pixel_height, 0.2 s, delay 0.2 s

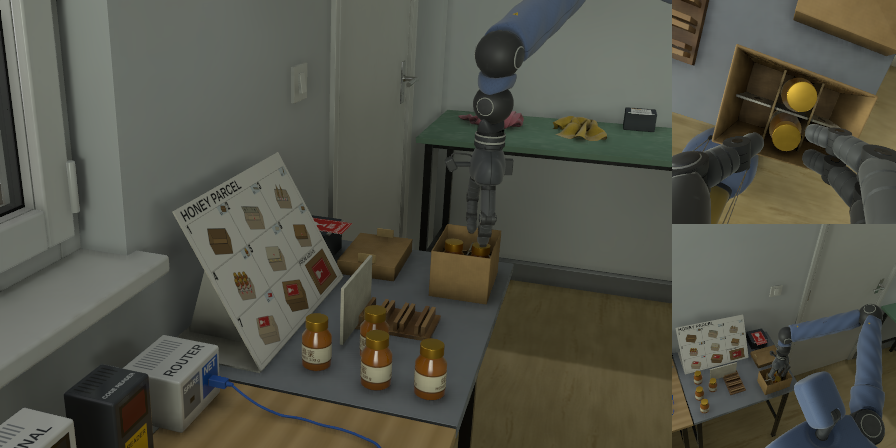R 309 533 1480, 0 100 4, 5 -4 100, 44, tips 0 -34 176, 15 32 178, -15 32 178. Base. Camera 661, 1 33 94, 100 -2 0

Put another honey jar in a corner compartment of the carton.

R468221162501499504504t500498500i500502500m500502500 B500500500
